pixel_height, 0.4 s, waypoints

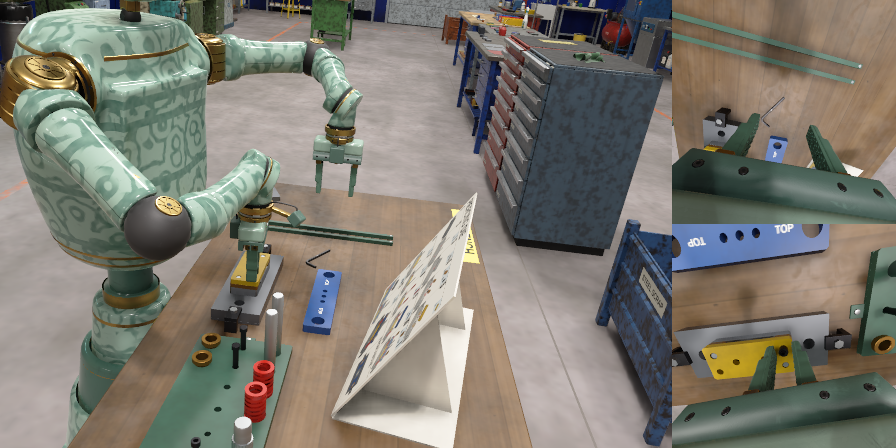R -117 588 1027, -1 100 -1, 0 -1 -100, 22. L 41 499 1290, 0 100 -1, 100 0 -10, 66. Base. Camera 663, 4 42 91, 100 -9 0

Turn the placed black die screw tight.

R251270076500487500478 L334188164 B500500500
